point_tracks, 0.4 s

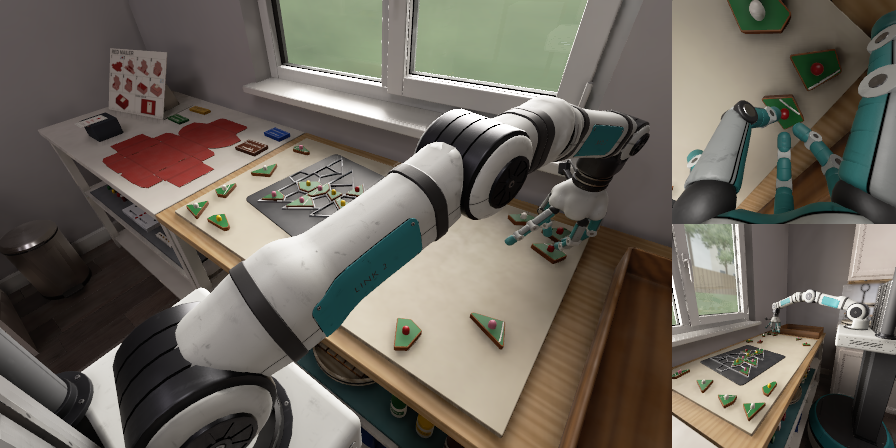R 491 29 771, 3 72 69, 47 60 -65, 23, tips 0 -19 147, 112 -36 129, 11 16 147, -11 16 147, -111 -36 131. Base. Camera 613, -7 -77 -63
0: (580.4, 194.0, 0.688)
1: (547.4, 230.3, 0.785)
2: (564.6, 242.2, 0.757)
3: (0.000, -0.019, 0.147)
4: (0.112, -0.036, 0.129)
5: (0.011, 0.016, 0.147)
6: (-0.011, 0.016, 0.147)
7: (-0.111, -0.036, 0.131)
base: (0.000, 0.000, 0.000)

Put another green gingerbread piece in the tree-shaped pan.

0: (575.7, 204.1, 0.705)
1: (545.3, 239.5, 0.799)
2: (559.0, 249.4, 0.776)
3: (0.000, -0.015, 0.145)
4: (0.109, -0.035, 0.132)
5: (0.009, 0.012, 0.145)
6: (-0.009, 0.012, 0.145)
7: (-0.110, -0.036, 0.131)
